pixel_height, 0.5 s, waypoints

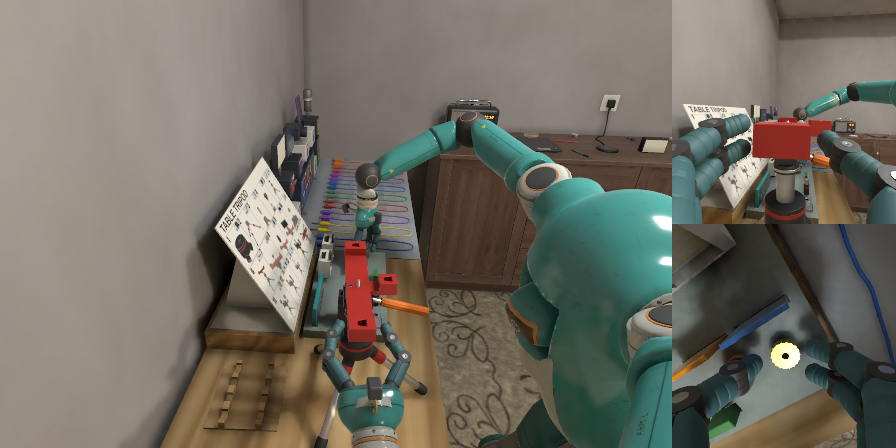R 95 691 1136, 1 100 0, 56 -1 83, 34, tips 0 -27 145, 12 25 146, -12 25 147. L 47 468 527, -6 -33 94, 100 2 7, 55, tips 0 37 145, 12 -35 146, -12 -36 146. Base. Camera 747, 1 47 88, 100 -1 0

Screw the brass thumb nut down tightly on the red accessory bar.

R364253041500500500501t500500500i500500500m500500500 L362332279500500500482t500490500i500509500m500509500 B500500500
